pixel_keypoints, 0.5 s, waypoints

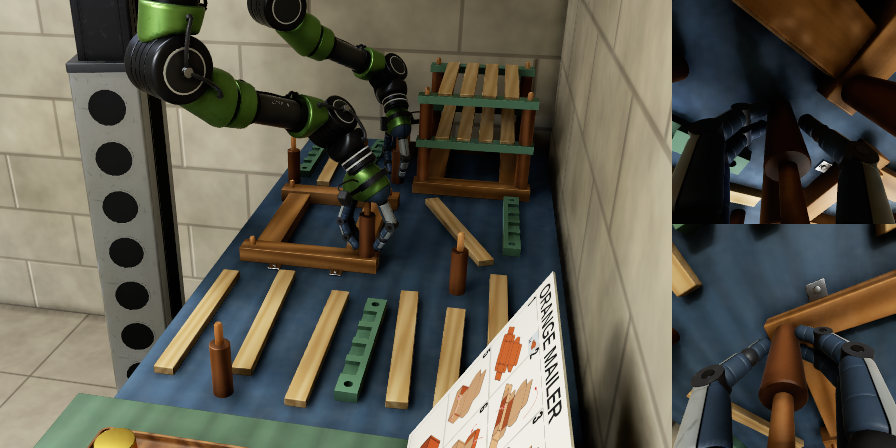R 59 32 1409, 3 91 41, -88 -17 45, 25, tips 0 -22 145, 12 20 146, -12 20 146. L 151 -132 1820, 3 94 35, 28 33 -90, 31, tips 0 24 145, 12 -23 146, -12 -23 146. Base. Camera 688, 0 -91 -43

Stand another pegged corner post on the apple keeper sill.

R528393480545489478514481484t500491501i500510500m500510500 L560343500563419501558413497t500497501i500503501m500503501 B500500500
